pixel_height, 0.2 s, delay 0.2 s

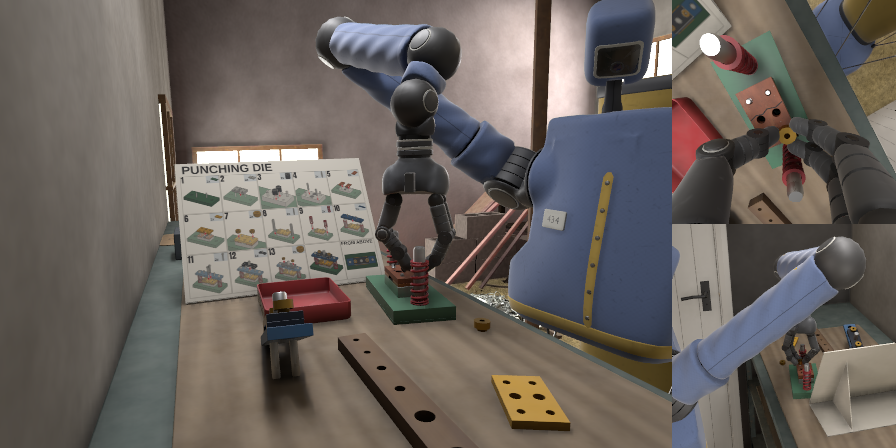R 132 188 780, 1 100 0, 94 -1 -35, 10, tips 0 -16 175, 15 16 177, -15 16 177. Camera 281, 0 15 99, 100 3 0

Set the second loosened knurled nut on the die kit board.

R416259095499409501490t500524488i500479491m500481492
